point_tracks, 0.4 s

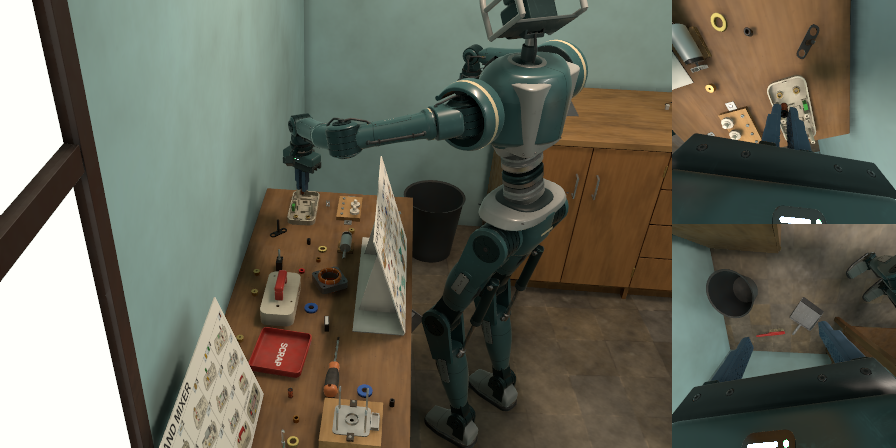R 492 -436 2678, -1 83 56, 19 55 -81, 92. L -103 -116 2185, -1 82 57, -82 -33 46, 10. Base. Camera 1275, 2 -82 -56
0: (469.7, 76.7, 2.611)
1: (461.1, 100.7, 2.724)
2: (471.4, 113.2, 2.633)
10: (300.8, 150.7, 2.116)
11: (297.4, 183.6, 2.192)
12: (305.3, 186.7, 2.178)
base: (0.000, 0.000, 0.000)

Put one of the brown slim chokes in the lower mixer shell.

0: (469.7, 76.7, 2.611)
1: (461.1, 100.7, 2.723)
2: (471.4, 113.2, 2.632)
10: (303.6, 142.0, 2.128)
11: (301.4, 175.5, 2.201)
12: (306.7, 177.5, 2.192)
